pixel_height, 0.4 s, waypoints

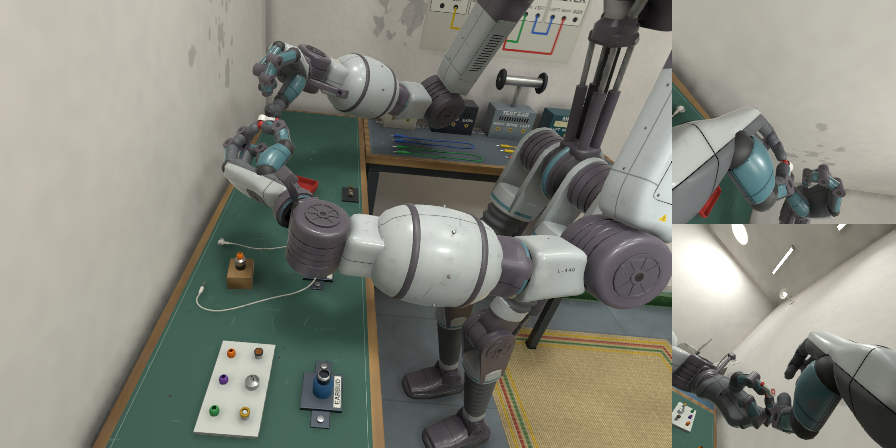R -104 233 709, -34 47 -81, -5 -87 -49, 14, tips 24 34 133, 26 82 136, 9 54 93. L -104 261 678, 3 -46 89, 89 -39 -23, 0, tips 25 -44 133, 28 -68 136, 8 -56 80. Camera 489, 5 55 83, 100 -9 0

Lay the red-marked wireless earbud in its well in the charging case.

R260115243500498503501t500499500i500499500m500500500 L261125228500500500501t501496498i501504498m500501500
